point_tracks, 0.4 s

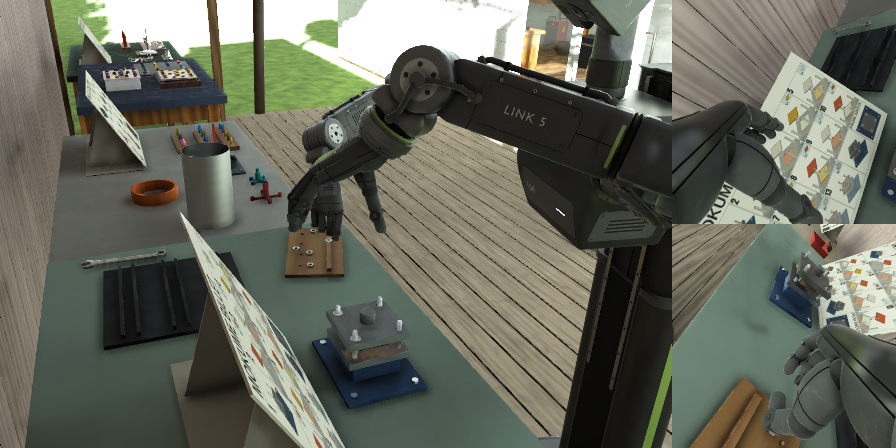R -4 26 1218, -1 91 42, 9 42 -91, 12, tips 14 22 90, 14 57 91, 6 36 62, -9 34 55, -18 33 50. L 4 -3 731, 0 91 42, 98 9 -18, 81, tips 13 10 103, 18 -89 104, 3 -90 105, -11 -90 102, -24 -88 86. Base. Camera 619, 0 -91 -42
0: (333.2, 179.9, 1.168)
1: (332.2, 232.7, 1.233)
2: (333.5, 239.7, 1.204)
3: (0.014, 0.022, 0.090)
4: (0.014, 0.057, 0.091)
5: (0.006, 0.036, 0.062)
6: (-0.009, 0.034, 0.055)
7: (-0.018, 0.033, 0.050)
10: (339.1, 123.1, 0.680)
11: (380.3, 224.2, 0.722)
12: (298.1, 217.1, 0.740)
13: (0.013, 0.010, 0.103)
14: (0.018, -0.089, 0.104)
15: (0.003, -0.090, 0.105)
16: (-0.011, -0.090, 0.102)
17: (-0.024, -0.088, 0.086)
base: (0.000, 0.000, 0.000)

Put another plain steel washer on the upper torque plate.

0: (329.2, 175.4, 1.273)
1: (328.9, 224.2, 1.338)
2: (329.2, 230.5, 1.309)
4: (0.014, 0.056, 0.091)
5: (0.006, 0.036, 0.061)
6: (-0.009, 0.034, 0.054)
10: (339.0, 123.0, 0.680)
11: (380.2, 224.1, 0.722)
12: (298.1, 217.0, 0.740)
